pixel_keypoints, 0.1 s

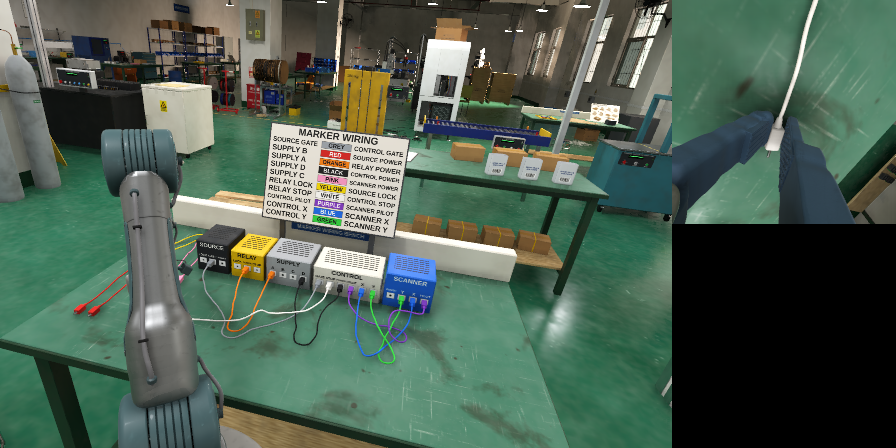R -466 249 978, -5 99 15, 12 15 -98, 14. Base. Camera 1481, 8 -91 -41

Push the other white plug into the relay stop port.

R321569496323633489321637503 B500500500
